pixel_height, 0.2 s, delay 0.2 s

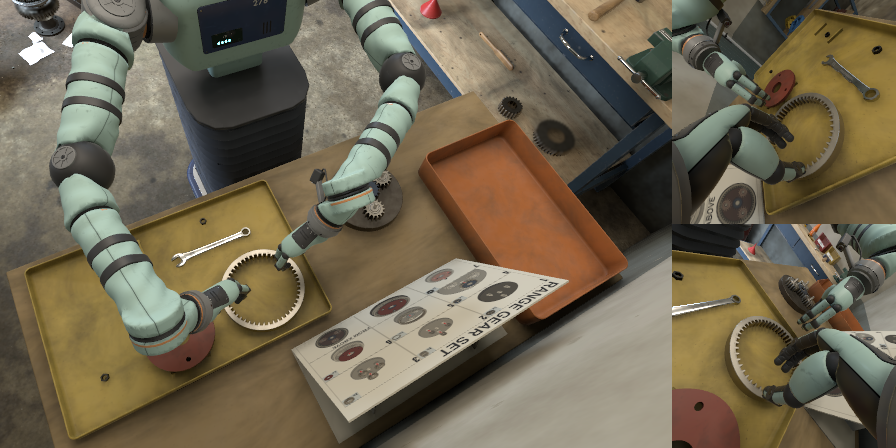R -107 799 200, 0 100 0, 77 0 63, 28, tips 13 19 105, 20 60 105, 6 59 105. L 14 799 299, 0 100 0, 77 0 64, 28, tips 13 -19 105, 20 -59 106, 5 -60 105. Base. Camera 890, 11 90 42, 99 -12 0

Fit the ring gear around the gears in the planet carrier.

R227302091t500500500m500500500 L295255090500500500499t500500500i500500500m500500500 B500500500
